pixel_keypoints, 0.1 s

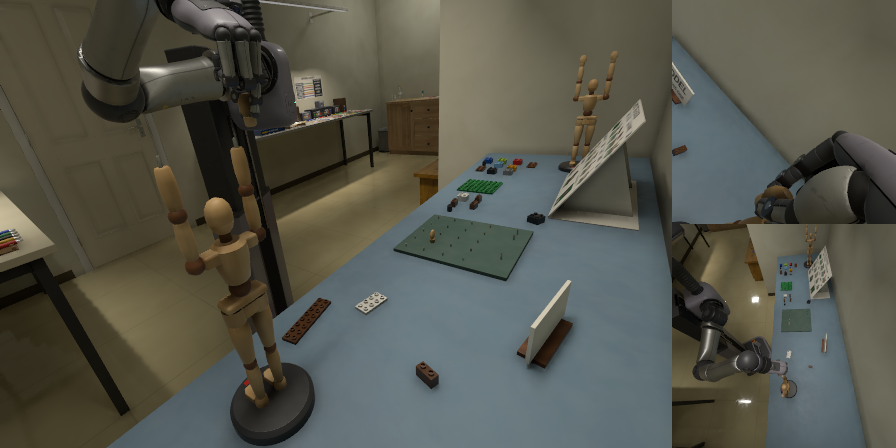R -99 -132 355, 12 91 40, 73 20 -66, 0, tips 14 30 105, 14 48 106, 5 36 58, -8 35 51. Base. Camera 1143, -12 -91 -40

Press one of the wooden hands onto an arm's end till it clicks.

R358125437386319445396317443t501507498i501493498m500500500r500500500 B500500500
